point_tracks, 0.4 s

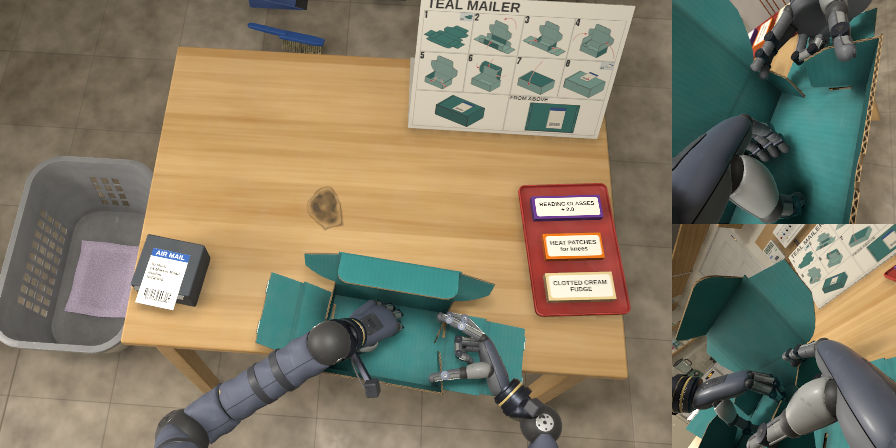R 193 231 1319, -98 -13 17, 18 -94 29, 96, tips 23 -9 124, 24 105 125, 7 104 125, -10 41 66, -22 39 59. L 82 225 1389, 0 36 93, -82 53 -21, 52, tips 14 -13 124, 21 -78 125, 4 -81 125, -12 -82 121, -28 -84 109. Base. Camera 2124, -1 -39 -92
0: (504.5, 357.7, 1.299)
1: (434.7, 378.5, 1.303)
2: (442.9, 316.7, 1.336)
3: (0.023, -0.009, 0.124)
4: (0.024, 0.105, 0.125)
5: (0.007, 0.104, 0.125)
6: (-0.010, 0.041, 0.066)
7: (-0.022, 0.039, 0.059)
10: (380.7, 324.1, 1.277)
11: (361.9, 348.4, 1.381)
12: (391.6, 327.6, 1.396)
13: (0.014, -0.013, 0.124)
14: (0.021, -0.078, 0.125)
15: (0.004, -0.081, 0.125)
16: (-0.012, -0.082, 0.121)
17: (-0.028, -0.084, 0.109)
base: (0.000, 0.000, 0.000)

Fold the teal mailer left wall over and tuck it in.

0: (504.1, 357.4, 1.305)
1: (434.7, 378.1, 1.309)
2: (442.9, 316.6, 1.343)
3: (0.004, -0.011, 0.122)
5: (0.003, 0.105, 0.125)
7: (-0.021, 0.039, 0.059)
10: (379.3, 325.2, 1.288)
11: (361.1, 349.3, 1.393)
12: (390.6, 328.5, 1.407)
13: (0.015, -0.014, 0.124)
14: (0.021, -0.081, 0.126)
